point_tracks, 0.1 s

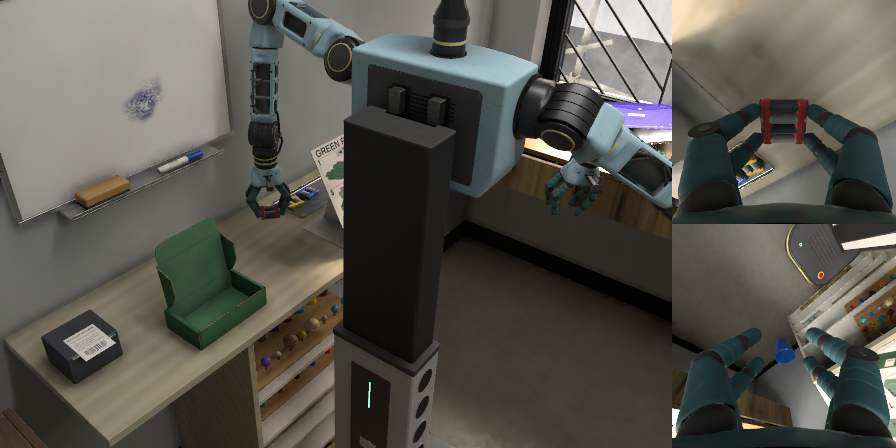R 562 -46 1550, -16 75 64, -98 -4 -20, 45, tips 19 -31 131, 19 31 131, -19 30 131, -19 -31 131. L -179 -42 1691, 0 84 55, -98 10 -15, 45, tips 18 30 130, 19 -31 131, -19 -31 131, -19 30 131. Base. Camera 1865, 0 -84 -55
0: (583.1, 165.1, 1.473)
1: (574.9, 205.1, 1.556)
2: (550.8, 203.9, 1.543)
3: (0.019, -0.031, 0.131)
4: (0.019, 0.031, 0.131)
5: (-0.019, 0.030, 0.131)
6: (-0.019, -0.031, 0.131)
10: (265.5, 168.1, 1.625)
11: (256.2, 208.7, 1.686)
12: (280.4, 206.3, 1.696)
13: (0.018, 0.030, 0.130)
14: (0.019, -0.031, 0.131)
15: (-0.019, -0.031, 0.131)
16: (-0.019, 0.030, 0.131)
base: (0.000, 0.000, 0.000)

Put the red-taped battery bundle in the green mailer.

0: (583.0, 165.3, 1.472)
1: (574.8, 205.2, 1.555)
2: (550.8, 204.0, 1.543)
10: (269.1, 180.7, 1.578)
11: (262.6, 222.9, 1.635)
12: (281.0, 218.7, 1.652)
13: (0.018, 0.016, 0.127)
14: (0.019, -0.006, 0.124)
15: (-0.019, -0.006, 0.124)
16: (-0.019, 0.005, 0.123)
